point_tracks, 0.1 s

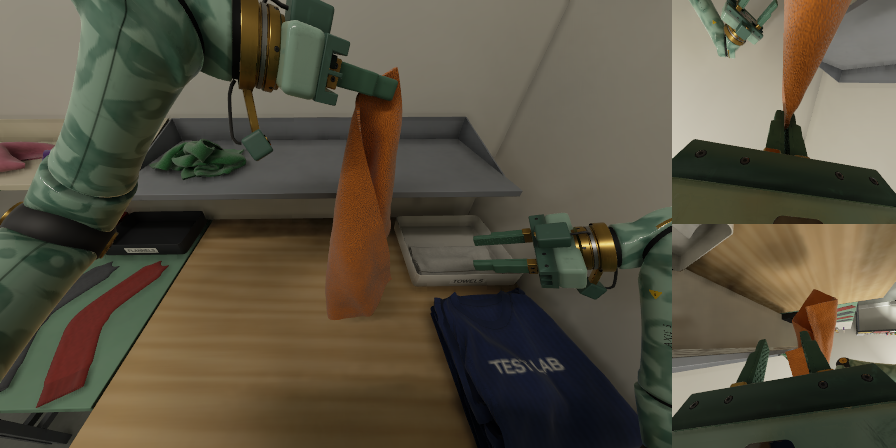R 267 52 410, -76 13 64, -35 74 -57, 44. L 53 -157 258, 90 -1 43, -35 -61 71, 3. Base. Head 0 40. Camera 610, 0 -76 -64
0: (575.2, 247.2, 0.334)
1: (480.3, 237.7, 0.429)
2: (481.0, 266.4, 0.392)
10: (274.6, 53.0, 0.206)
11: (376.1, 84.6, 0.266)
12: (386.0, 88.1, 0.249)
base: (0.000, 0.000, 0.000)
head: (-0.001, 0.699)

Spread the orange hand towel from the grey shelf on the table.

0: (580.0, 245.3, 0.331)
1: (483.0, 235.8, 0.424)
2: (483.7, 261.6, 0.382)
10: (276.0, 61.1, 0.210)
11: (376.2, 90.7, 0.269)
12: (384.5, 94.0, 0.255)
